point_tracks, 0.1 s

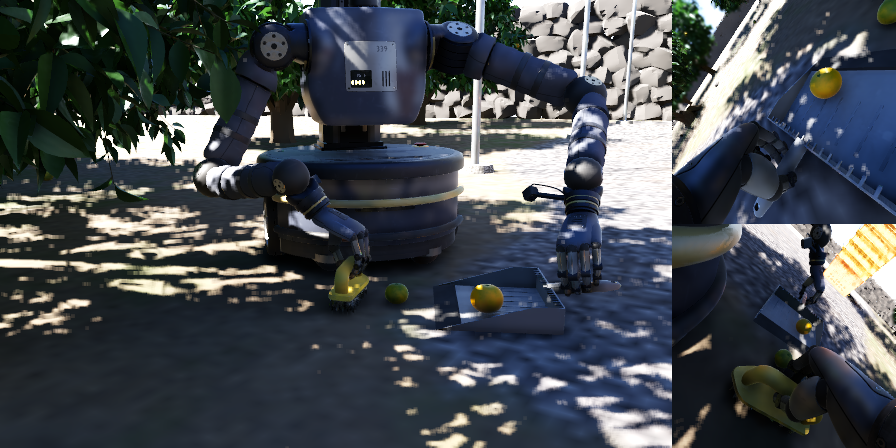R 30 94 1195, 7 98 20, 97 -2 -23, 2, tips 15 36 123, 21 55 125, 4 51 124, -12 51 121, -28 63 109. L 447 116 1121, 14 98 13, 52 -18 83, 18, tips 16 -31 124, 22 -66 126, 5 -61 125, -12 -57 120, -27 -58 109. Camera 409, -1 -98 -21
0: (346.3, 210.9, 1.171)
1: (344.8, 269.7, 1.197)
2: (355.5, 269.6, 1.192)
3: (0.015, 0.036, 0.123)
4: (0.021, 0.055, 0.125)
5: (0.004, 0.051, 0.124)
6: (-0.012, 0.051, 0.121)
7: (-0.028, 0.063, 0.109)
10: (566.9, 221.9, 1.106)
11: (574.2, 281.8, 1.137)
12: (570.3, 287.3, 1.106)
13: (0.016, -0.031, 0.124)
14: (0.022, -0.066, 0.126)
15: (0.005, -0.061, 0.125)
16: (-0.012, -0.057, 0.120)
17: (-0.027, -0.058, 0.109)

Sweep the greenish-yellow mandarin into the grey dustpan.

0: (346.8, 210.5, 1.170)
1: (345.7, 269.3, 1.196)
2: (355.5, 269.3, 1.192)
3: (0.016, 0.049, 0.119)
4: (0.020, 0.046, 0.122)
6: (-0.012, 0.049, 0.120)
10: (565.9, 222.9, 1.106)
11: (572.5, 283.8, 1.132)
12: (569.9, 287.2, 1.113)
13: (0.008, -0.052, 0.116)
14: (0.021, -0.046, 0.119)
15: (0.004, -0.057, 0.123)
17: (-0.027, -0.057, 0.109)
